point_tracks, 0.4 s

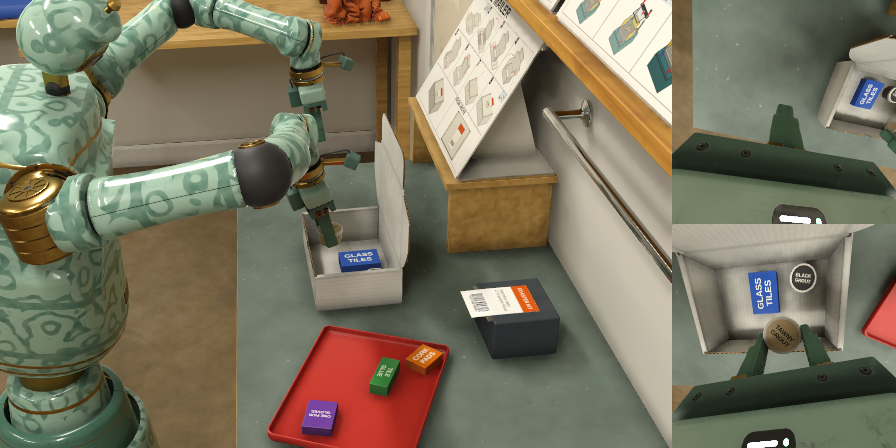R -17 16 1632, 26 79 56, 29 49 -82, 46. L -33 -182 1833, 17 85 50, 14 48 -86, 0. Base. Camera 933, -3 -87 -50
0: (307.3, 177.8, 1.565)
1: (320.7, 222.8, 1.659)
2: (330.8, 240.5, 1.605)
10: (307.6, 79.9, 1.772)
11: (319.3, 136.2, 1.824)
12: (318.1, 132.3, 1.841)
base: (0.000, 0.000, 0.000)

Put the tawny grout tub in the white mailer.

0: (301.4, 163.7, 1.650)
1: (317.7, 209.1, 1.737)
2: (321.7, 223.6, 1.690)
10: (307.4, 79.8, 1.772)
11: (319.1, 136.1, 1.824)
12: (317.9, 132.2, 1.841)
